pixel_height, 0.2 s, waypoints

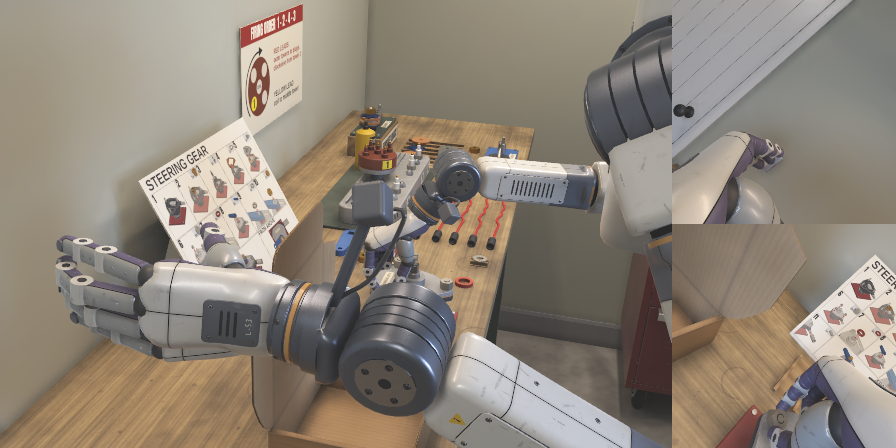R 98 618 1185, 0 100 0, -100 0 3, 5, tips 14 32 124, 16 61 125, 7 44 65, -9 40 58, -21 40 53. L -145 267 574, -58 -3 82, 81 9 58, 96, tips 15 12 123, 21 -106 124, 4 -106 125, -13 -107 122, -28 -104 102. Base. Camera 725, 1 39 92, 100 -2 0

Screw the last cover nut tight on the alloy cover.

R385284108500513500495t504522492i504477490m500500499r500501499l500500500 L144243458 B500500500
